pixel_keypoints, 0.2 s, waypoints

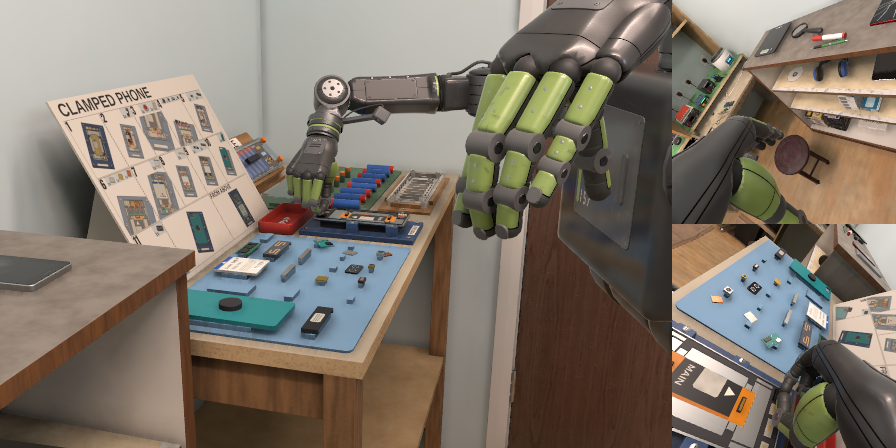R -28 -16 1279, 1 96 29, -33 27 -90, 0, tips 18 40 107, 19 52 109, 6 43 74, -9 40 65, -22 39 60. L 126 -18 442, -1 96 28, 81 -16 56, 96, tips 15 12 123, 21 -106 124, 4 -106 125, -13 -107 122, -28 -104 102. Base. Camera 388, 1 -96 -29

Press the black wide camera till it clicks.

R483389501t500502500i501496498m500500497r500500497l501500498 L720151500758438499636477499 B500500500
